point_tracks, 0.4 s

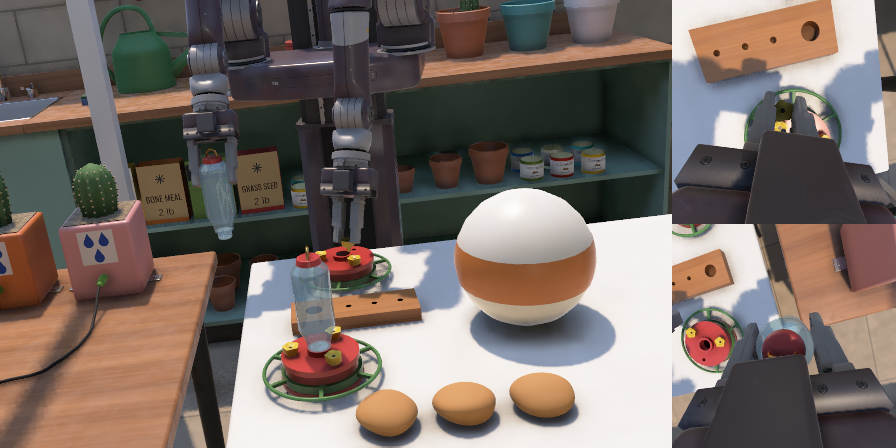R -224 -83 1415, 7 99 -11, -99 8 9, 56. L 20 23 1386, -5 100 -7, -93 -3 36, 21. Camera 616, -11 -93 -34
0: (209.8, 114.3, 1.429)
1: (233.5, 176.0, 1.412)
2: (193.1, 179.6, 1.418)
10: (349.3, 169.7, 1.394)
11: (335.2, 235.3, 1.393)
12: (356.7, 236.0, 1.378)

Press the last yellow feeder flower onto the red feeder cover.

0: (209.7, 114.1, 1.429)
1: (231.6, 176.0, 1.412)
2: (194.8, 179.3, 1.418)
10: (353.5, 156.6, 1.485)
11: (344.0, 218.1, 1.483)
12: (353.7, 218.6, 1.474)
